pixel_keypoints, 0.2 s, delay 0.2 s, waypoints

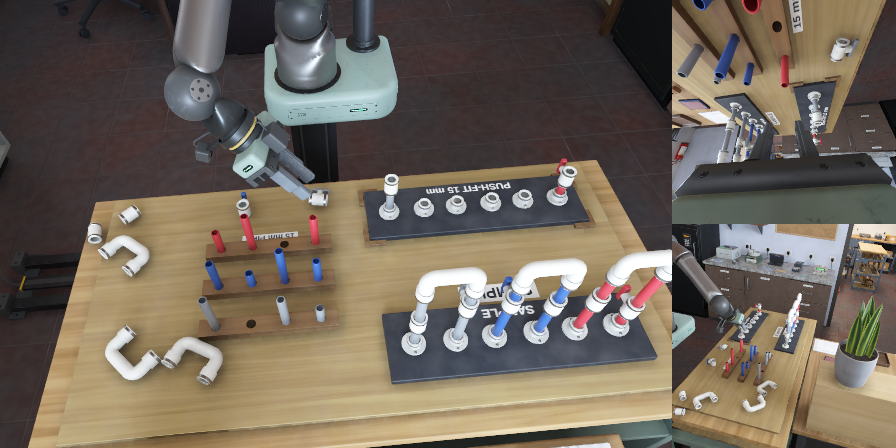R -52 -67 812, 67 53 52, 9 -75 65, 30. Base. Camera 803, -4 -60 -80

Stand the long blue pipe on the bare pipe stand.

R374397444417491472421458473 B500499500
